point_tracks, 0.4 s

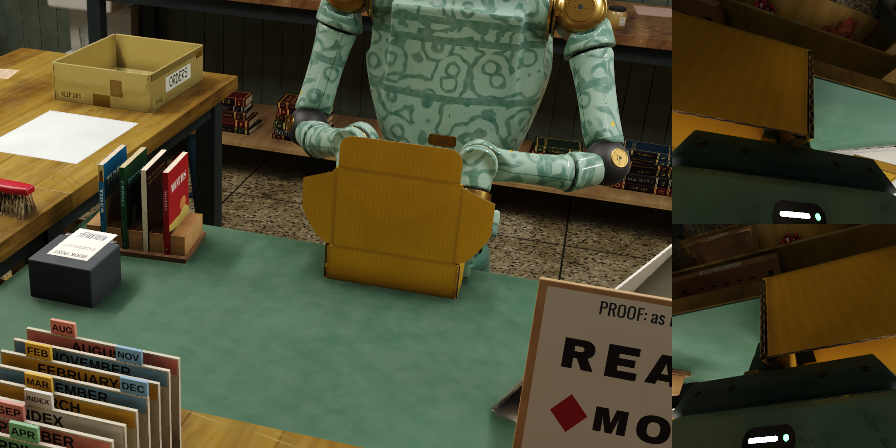R 4 49 1879, -17 98 -8, 97 15 -19, 25. L 235 88 1826, -17 98 -9, 97 15 -19, 9. Base. Camera 839, 5 -91 -41
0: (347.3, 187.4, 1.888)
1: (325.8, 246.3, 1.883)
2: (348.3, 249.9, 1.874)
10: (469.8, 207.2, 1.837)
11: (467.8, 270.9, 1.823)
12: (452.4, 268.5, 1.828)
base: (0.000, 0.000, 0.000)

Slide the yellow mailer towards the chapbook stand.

0: (342.9, 170.4, 1.848)
1: (320.9, 230.6, 1.857)
2: (346.6, 234.7, 1.847)
10: (469.5, 207.1, 1.837)
11: (465.0, 270.4, 1.823)
12: (454.5, 268.7, 1.827)
